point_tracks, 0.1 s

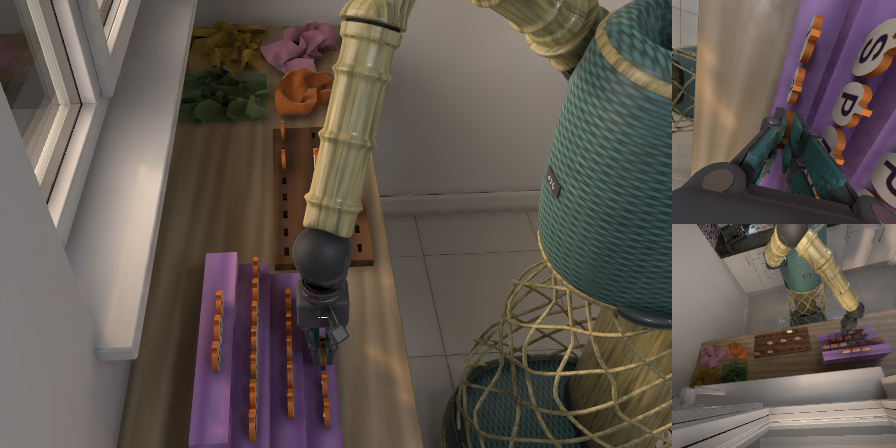R -22 208 1158, -1 72 70, -100 3 -5, 7. Camera 1026, 1 -72 -69
0: (321.5, 300.8, 1.074)
1: (329.7, 345.9, 1.158)
2: (313.6, 346.7, 1.157)

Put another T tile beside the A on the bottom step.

0: (321.7, 301.9, 1.076)
1: (327.9, 347.0, 1.160)
2: (315.8, 347.5, 1.159)
